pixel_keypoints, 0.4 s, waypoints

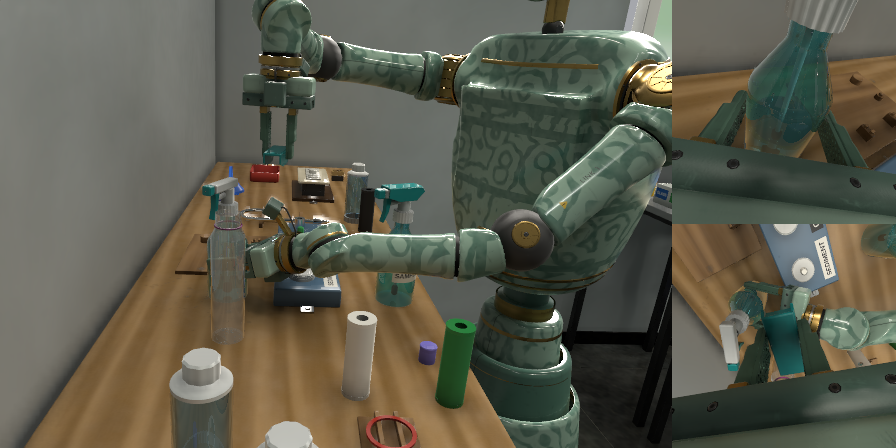R -97 -123 866, -6 95 32, 99 9 -8, 28. L -190 59 918, -86 8 50, 47 -25 85, 71. Base. Camera 427, 7 -95 -31

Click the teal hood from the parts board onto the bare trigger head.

R431281462419393469439398457 L447542498408538496377559503 B500500500
